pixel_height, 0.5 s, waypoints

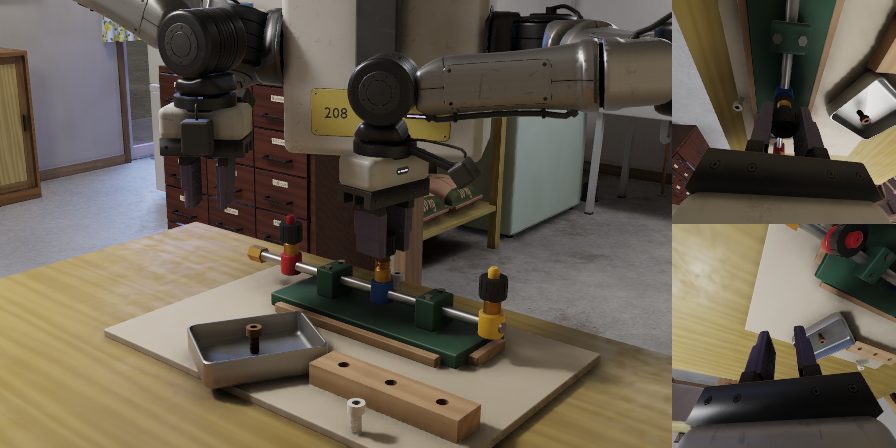R -145 261 965, 0 100 0, 99 0 -13, 26. L 54 308 937, 0 100 0, -73 0 -69, 28. Base. Camera 417, 0 29 96, 100 0 0

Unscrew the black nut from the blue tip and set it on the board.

R277197156500490500500 L406218149500495500472 B500500500
